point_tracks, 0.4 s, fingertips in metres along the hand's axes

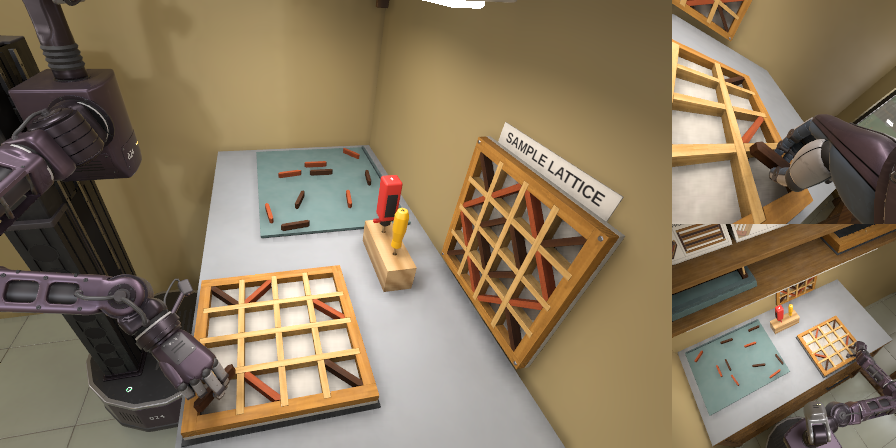R -199 267 561, 20 84 51, 80 16 -58, 8, tips 12 28 105, 20 49 105, 5 50 105, -8 35 48, -18 34 44. Base. Camera 614, 5 -79 -61
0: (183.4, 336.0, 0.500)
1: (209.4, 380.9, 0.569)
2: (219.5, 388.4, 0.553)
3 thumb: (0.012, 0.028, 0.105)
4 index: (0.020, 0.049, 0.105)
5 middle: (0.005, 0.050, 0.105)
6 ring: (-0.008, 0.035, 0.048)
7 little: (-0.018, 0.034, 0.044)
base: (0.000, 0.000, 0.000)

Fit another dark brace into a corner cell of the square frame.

0: (183.8, 338.6, 0.504)
1: (211.0, 384.9, 0.569)
2: (218.1, 390.2, 0.558)
3 thumb: (0.013, 0.037, 0.102)
4 index: (0.019, 0.045, 0.104)
5 middle: (0.005, 0.046, 0.103)
6 ring: (-0.009, 0.035, 0.049)
